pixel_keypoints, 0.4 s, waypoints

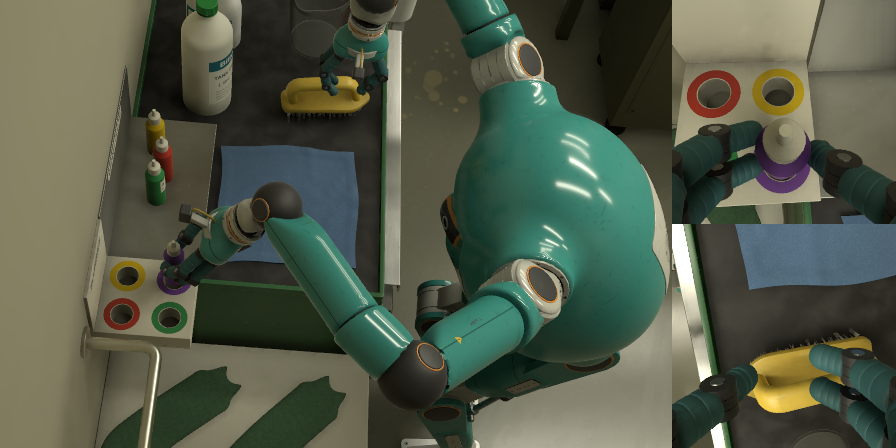R 21 -239 1871, -18 52 84, -98 -13 -13, 32, tips 0 -25 145, 12 24 147, -12 24 147. L -244 50 1668, -69 31 65, 13 -84 54, 25, tips 0 21 145, 12 -21 146, -12 -21 146. Base. Camera 1563, 10 -53 -84

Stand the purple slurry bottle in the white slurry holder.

R525224500527296500495289500t500500500i500500500m500500500 L390524513343547510339572515t500492497i500507498m500508498 B500500500
